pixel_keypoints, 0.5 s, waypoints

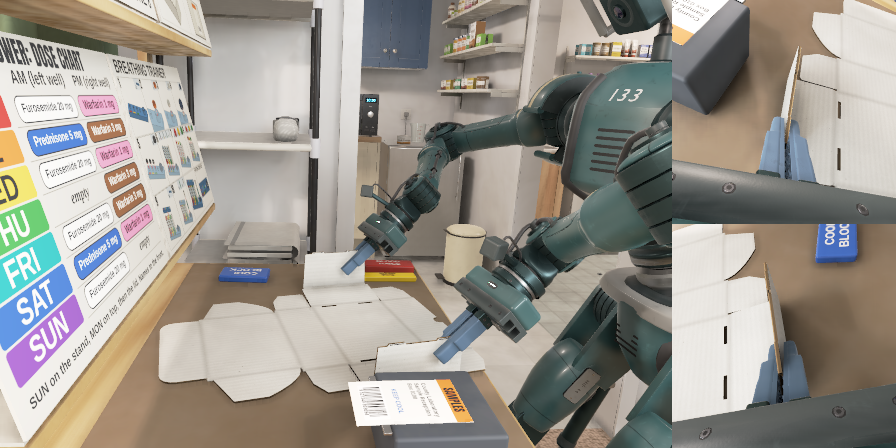R 23 86 1025, -72 69 -7, -31 -22 92, 2. L 142 168 684, -74 67 -3, -30 -29 91, 2. Base. Camera 387, 3 -97 -24

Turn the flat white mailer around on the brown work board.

R572499500528560512526556507 L670593480598673498602682503
